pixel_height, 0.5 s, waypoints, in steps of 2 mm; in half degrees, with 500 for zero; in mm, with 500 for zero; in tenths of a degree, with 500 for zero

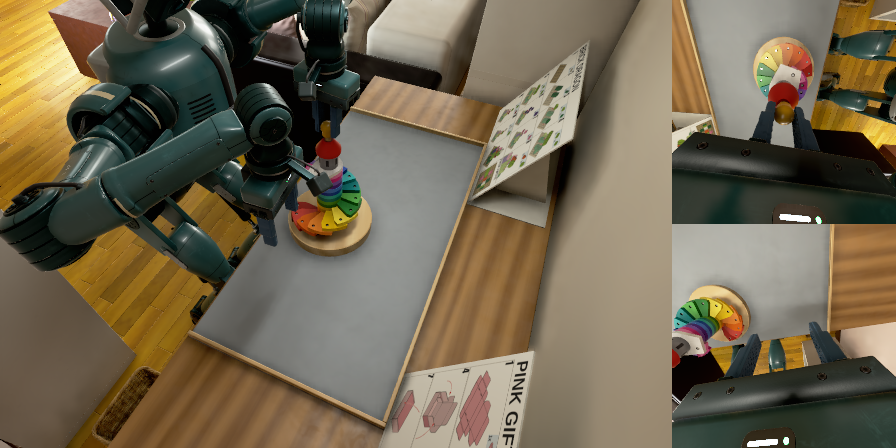R -92 542 446, 0 100 0, -36 0 -93, 68. L -19 526 663, 0 100 0, -84 0 54, 25. Base. Camera 1564, 0 78 63, 100 1 0

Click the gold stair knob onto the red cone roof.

R280220511500500500499 L327135509500499500476 B500500500
